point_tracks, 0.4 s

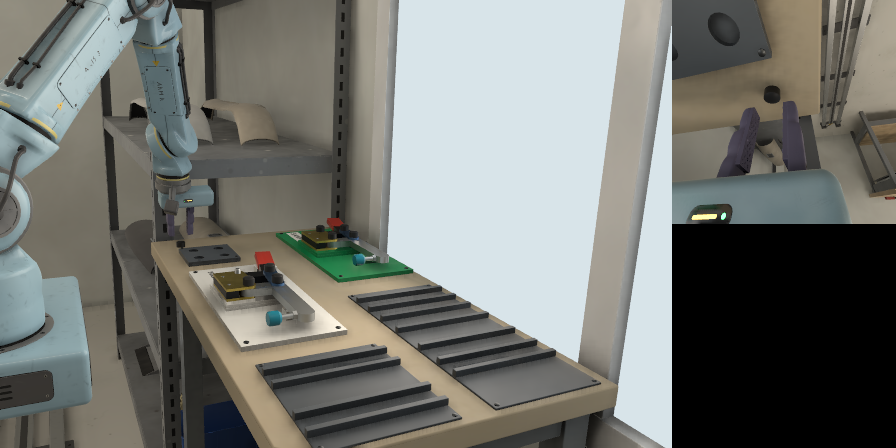R -333 11 1264, -8 92 38, -91 9 -41, 26. Base. Camera 352, 3 -97 -24
0: (172.0, 173.0, 1.218)
1: (184.4, 227.4, 1.273)
2: (161.7, 229.5, 1.254)
base: (0.000, 0.000, 0.000)

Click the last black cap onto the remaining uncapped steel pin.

0: (173.4, 184.8, 1.226)
1: (185.6, 238.4, 1.281)
2: (163.1, 240.6, 1.263)
